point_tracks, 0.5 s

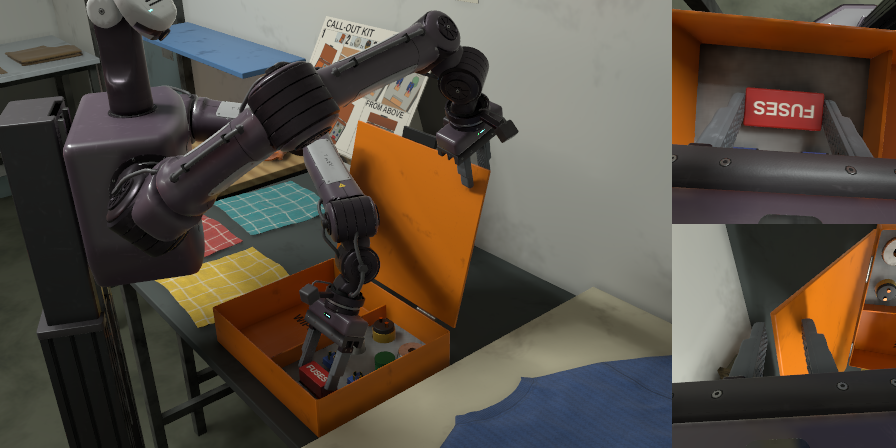R 239 -87 1278, 22 66 71, -74 59 -32, 32. L -31 258 1302, -32 93 16, -59 -33 74, 70. Base. Camera 1646, -6 -89 -45
0: (467.9, 118.6, 1.192)
1: (484.7, 163.5, 1.286)
2: (464.3, 180.8, 1.270)
10: (339.5, 308.0, 1.282)
11: (303.1, 359.2, 1.335)
12: (332.5, 383.6, 1.269)
base: (0.000, 0.000, 0.000)

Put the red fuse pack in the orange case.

0: (468.0, 118.6, 1.193)
1: (484.8, 163.5, 1.287)
2: (464.4, 180.8, 1.270)
10: (339.5, 312.6, 1.286)
11: (303.5, 363.7, 1.337)
12: (332.1, 387.6, 1.273)
